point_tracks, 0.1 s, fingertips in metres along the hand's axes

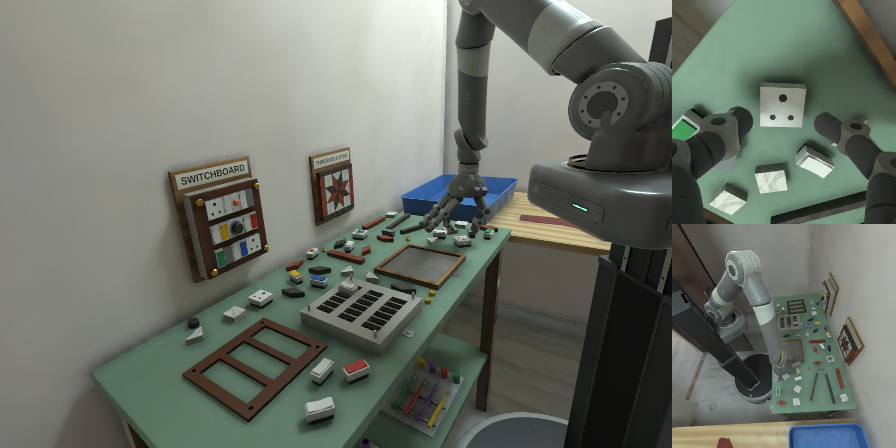R 409 9 1112, 3 95 32, -99 7 -8, 52, tips 0 -39 176, 30 125 157, 0 37 178, -30 124 158. Base. Camera 1291, -8 -94 -33
0: (465.5, 189.3, 1.074)
1: (473.1, 225.0, 1.115)
2: (451.4, 226.5, 1.109)
3 thumb: (0.000, -0.039, 0.176)
4 index: (0.030, 0.125, 0.157)
5 middle: (0.000, 0.037, 0.178)
6 ring: (-0.030, 0.124, 0.158)
base: (0.000, 0.000, 0.000)

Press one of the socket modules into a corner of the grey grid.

0: (465.3, 195.8, 1.081)
1: (472.8, 231.0, 1.123)
2: (451.2, 232.5, 1.117)
6 ring: (-0.030, 0.125, 0.157)
